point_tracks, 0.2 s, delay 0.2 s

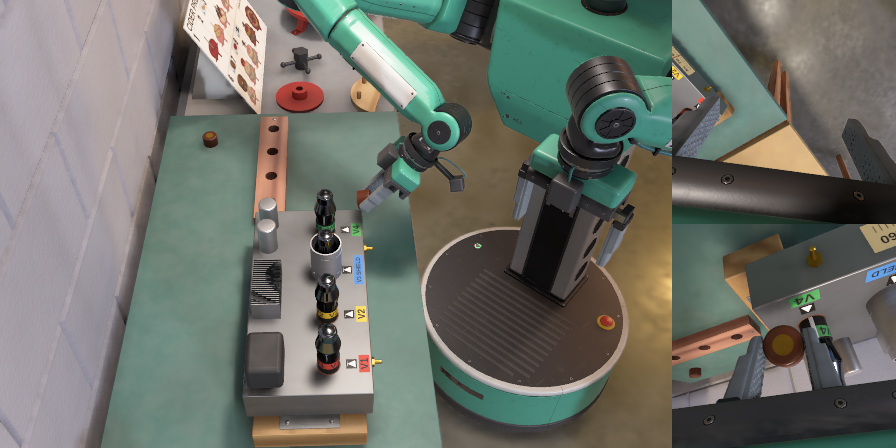R 60 -49 1316, -61 55 56, -11 65 -75, 34. L 288 9 906, 1 68 73, 75 48 -46, 110. Base. Camera 1094, -1 -68 -73
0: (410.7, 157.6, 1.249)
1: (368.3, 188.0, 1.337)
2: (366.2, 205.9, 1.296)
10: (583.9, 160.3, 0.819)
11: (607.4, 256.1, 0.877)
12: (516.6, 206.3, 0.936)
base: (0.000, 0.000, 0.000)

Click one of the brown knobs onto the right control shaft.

0: (448.5, 188.6, 1.244)
1: (393.9, 212.3, 1.317)
2: (395.5, 229.3, 1.287)
10: (584.8, 161.0, 0.819)
11: (608.1, 256.8, 0.877)
12: (517.3, 206.9, 0.936)
